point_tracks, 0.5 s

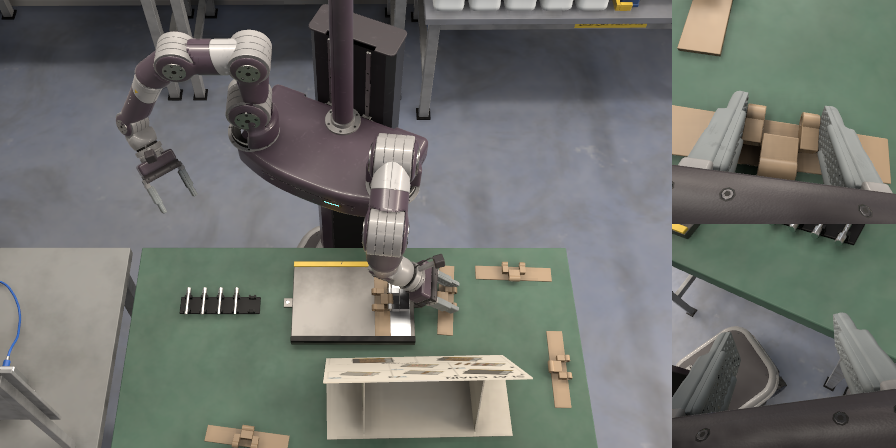R -400 -60 1978, 45 86 22, -81 50 -29, 77. L 286 179 1929, 78 38 50, -9 86 -51, 57. Base. Camera 1775, -2 -51 -86
0: (152.7, 157.2, 1.951)
1: (193.4, 189.7, 1.992)
2: (159.9, 208.6, 1.964)
10: (415.6, 278.7, 1.869)
11: (450.6, 309.7, 1.910)
12: (451.2, 281.5, 1.949)
base: (0.000, 0.000, 0.000)

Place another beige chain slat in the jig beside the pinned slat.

0: (152.8, 157.1, 1.951)
1: (193.4, 189.6, 1.992)
2: (160.0, 208.5, 1.964)
10: (414.1, 272.2, 1.808)
11: (451.0, 296.2, 1.863)
12: (446.5, 272.0, 1.896)
base: (0.000, 0.000, -0.001)
